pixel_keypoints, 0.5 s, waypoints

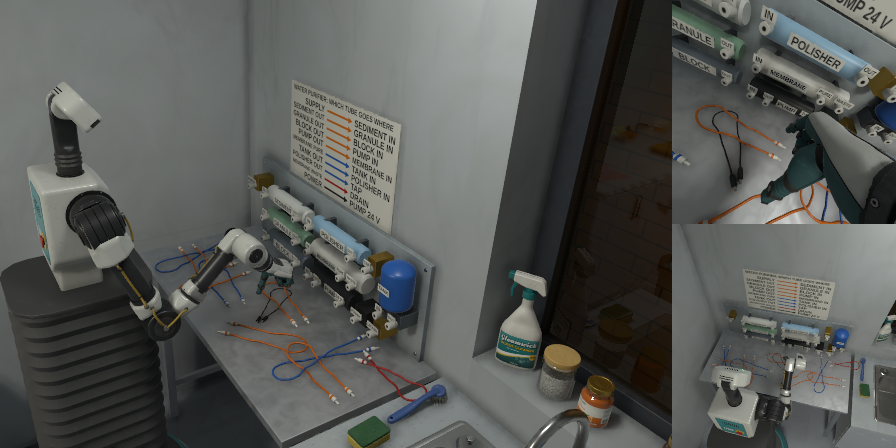R -185 191 1861, -13 77 62, 86 -22 46, 67, tips 15 -9 124, 15 102 125, 6 43 74, -10 40 67, -22 39 60. Base. Camera 1970, 5 -90 -44

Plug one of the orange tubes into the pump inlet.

R461579503451625506466618498t501522486i501475482m500500500r500500500l500500500 B500500500
